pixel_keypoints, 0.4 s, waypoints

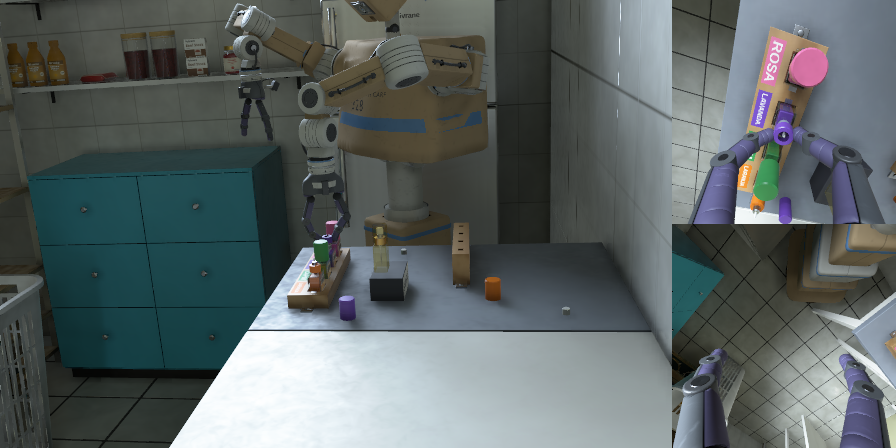R -222 -254 2108, 8 96 27, 57 18 -80, 126, tips 0 -74 146, 0 74 147. L -20 26 1699, 8 96 27, 98 -12 15, 18, tips 0 17 146, 0 -17 146. Base. Camera 581, -7 -96 -27

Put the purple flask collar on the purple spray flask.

Rt500500500i500500500 L487445501494521500486523502t500487495i500518493 B500500500
